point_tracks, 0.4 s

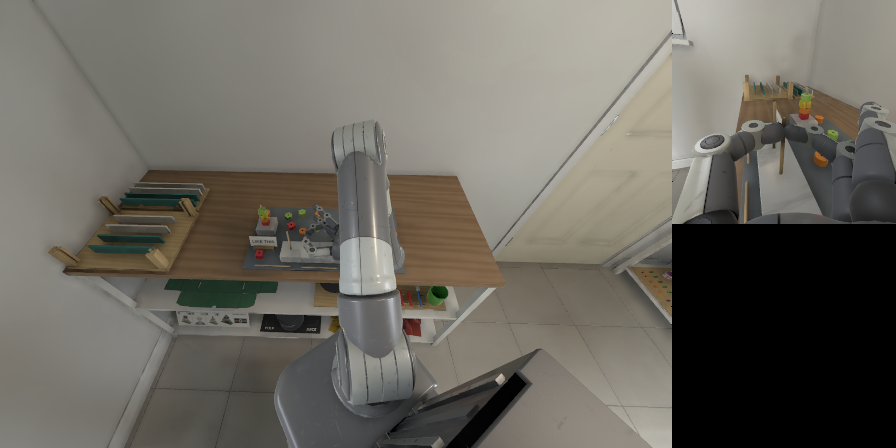R -102 36 842, -95 -23 20, 30 -72 63, 0, tips 0 -12 158, 30 106 172, 0 10 160, -30 106 172. Base. Head -33 49. Camera 789, 0 -66 -75
0: (339.0, 242.3, 0.819)
1: (303.7, 235.9, 0.836)
2: (305.9, 231.5, 0.849)
3: (0.000, -0.012, 0.158)
4: (0.030, 0.106, 0.172)
5: (0.000, 0.010, 0.160)
6: (-0.030, 0.106, 0.172)
base: (0.000, 0.000, 0.000)
head: (-0.578, 0.854)

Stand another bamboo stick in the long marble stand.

0: (338.9, 242.3, 0.819)
1: (302.3, 238.8, 0.828)
2: (307.3, 228.8, 0.857)
3: (0.000, -0.029, 0.158)
4: (0.030, 0.117, 0.163)
5: (0.000, 0.025, 0.160)
6: (-0.030, 0.117, 0.163)
head: (-0.577, 0.854)
